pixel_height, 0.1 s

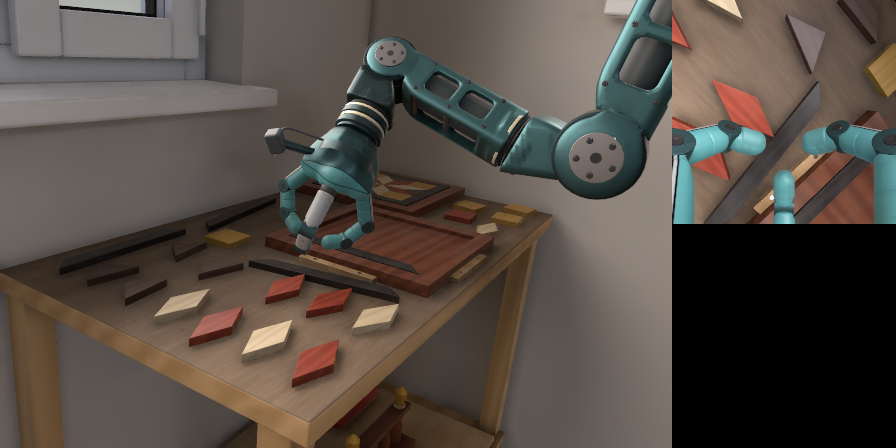R -16 257 711, -32 94 10, 20 -4 98, 36, tips 0 -26 136, 22 13 137, -23 13 136. Base. Camera 308, 3 30 95, 100 -8 0

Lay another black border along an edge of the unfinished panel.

R309254035487518471500t500500500i500500500m501500501 B500500500
